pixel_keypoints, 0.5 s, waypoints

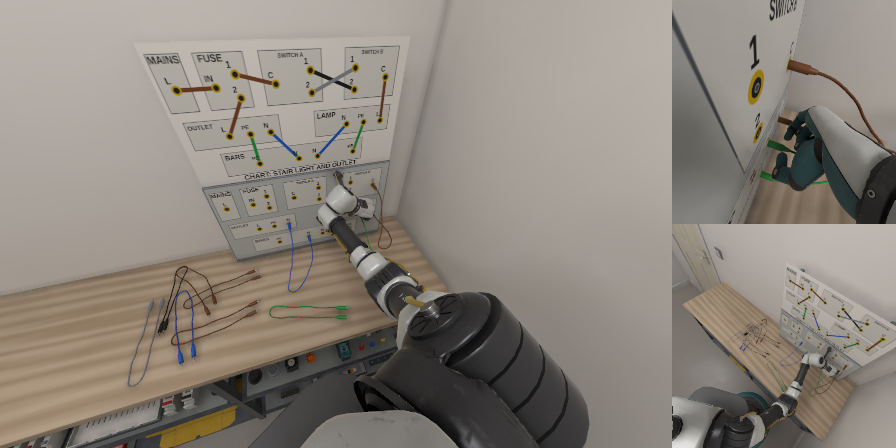R 91 -42 901, -11 35 93, 96 -19 19, 11, tips 17 29 107, 17 66 108, 7 44 66, -10 42 58, -22 41 52. Base. Head -43 43. Camera 750, 0 -73 -68

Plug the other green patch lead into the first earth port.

R514475390505509383514502396t501499500i499501500m500499508r500499506l501498506 B500500500 E499500
